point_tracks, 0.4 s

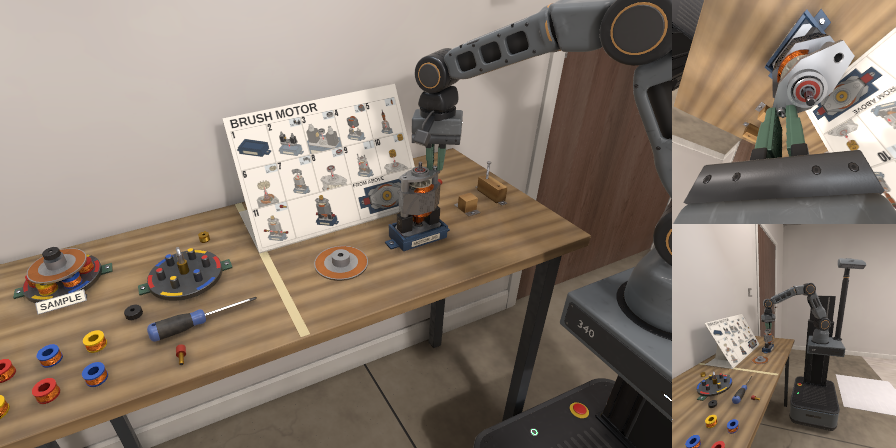R 209 -131 1004, 8 83 55, -96 -8 27, 10. Base. Camera 634, -6 -83 -56
0: (437.0, 104.8, 0.938)
1: (442.0, 160.7, 1.000)
2: (427.6, 160.0, 1.008)
base: (0.000, 0.000, 0.000)

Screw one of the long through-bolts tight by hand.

0: (440.1, 105.1, 0.936)
1: (441.4, 162.0, 0.995)
2: (433.1, 159.7, 1.007)
